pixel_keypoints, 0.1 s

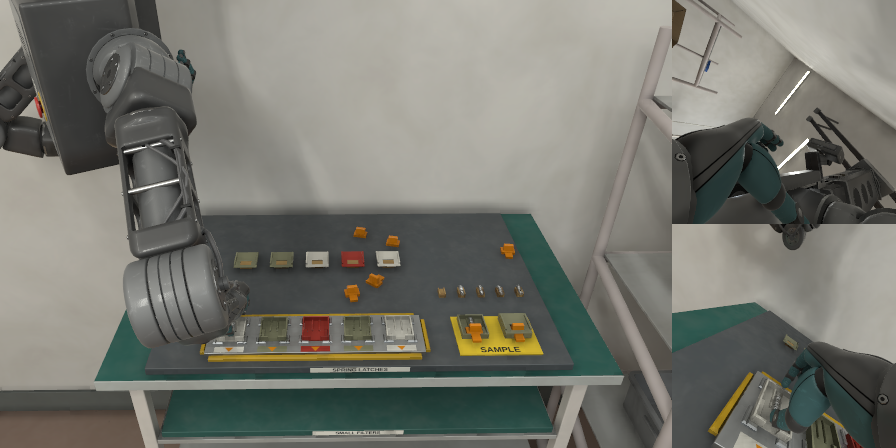R -219 203 1197, -1 71 71, -1 -71 71, 21, tips 15 22 124, 15 72 125, 6 43 74, -10 40 66. L -371 -333 1178, -24 -55 -80, -97 13 21, 96, tips 15 12 123, 21 -106 124, 4 -106 125, -13 -107 122. Base. Camera 873, 0 -84 -54

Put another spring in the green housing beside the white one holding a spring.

R389584508395648509397628505t500500500i500499500m500500500r500500499 L347321500t500500500m500500500 B500500500
